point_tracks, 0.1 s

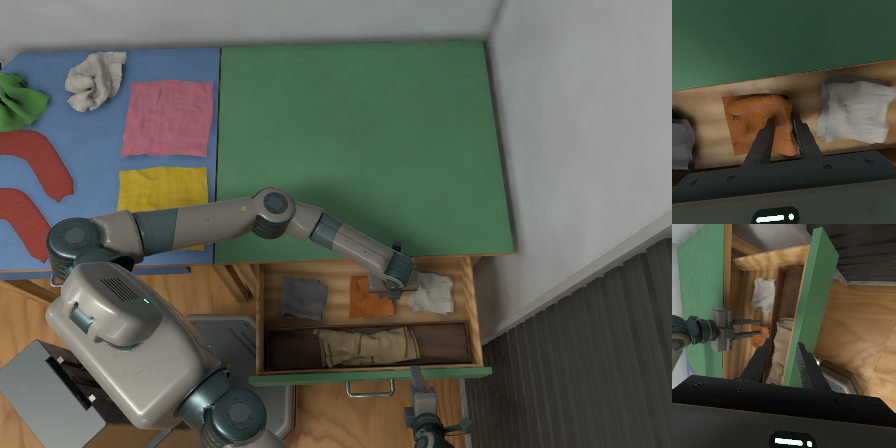R 197 388 1458, -3 -35 94, 4 94 35, 45. L 149 200 1677, -1 34 94, 100 -5 3, 35. Base. Camera 2357, 1 -34 -94
0: (422.3, 409.7, 1.346)
1: (414.3, 367.6, 1.447)
2: (414.2, 389.6, 1.469)
10: (391.3, 282.6, 1.564)
11: (396.6, 292.3, 1.678)
12: (377.6, 293.2, 1.676)
base: (0.000, 0.000, 0.000)

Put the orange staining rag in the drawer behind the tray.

0: (422.2, 409.7, 1.346)
1: (414.2, 367.5, 1.447)
2: (414.1, 389.5, 1.470)
10: (393.6, 282.1, 1.564)
11: (400.9, 291.7, 1.677)
12: (378.6, 292.8, 1.676)
